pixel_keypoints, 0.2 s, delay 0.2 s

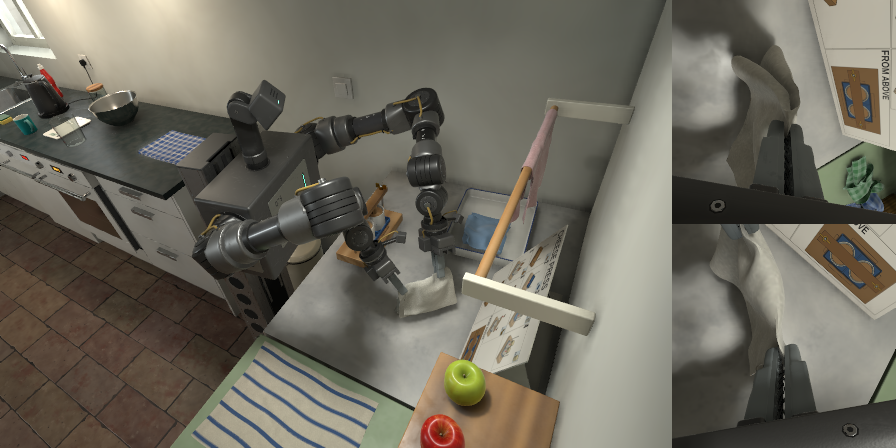R 176 174 1095, 59 73 35, 20 29 -94, 4. L 284 133 1117, 17 94 30, 29 25 -93, 3. Base. Camera 1026, -14 -74 -66

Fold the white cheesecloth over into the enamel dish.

R543556491568596491575602484 L595504517610566502602563508 B500500500
